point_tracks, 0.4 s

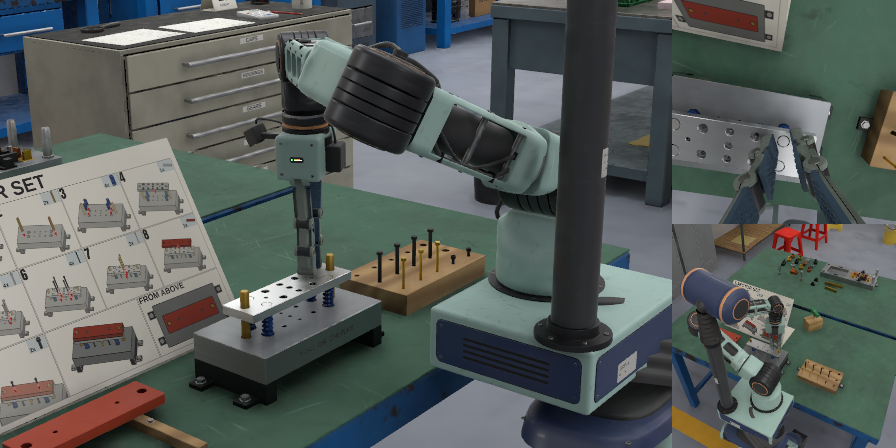R -37 45 1555, 2 95 32, 25 -32 92, 18. Base. Camera 1484, -1 -95 -32
0: (306.2, 172.7, 1.516)
1: (304.7, 260.5, 1.537)
2: (312.1, 251.1, 1.572)
base: (0.000, 0.000, 0.000)

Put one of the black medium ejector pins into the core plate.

0: (306.1, 168.2, 1.514)
1: (304.2, 256.7, 1.533)
2: (312.3, 246.4, 1.572)
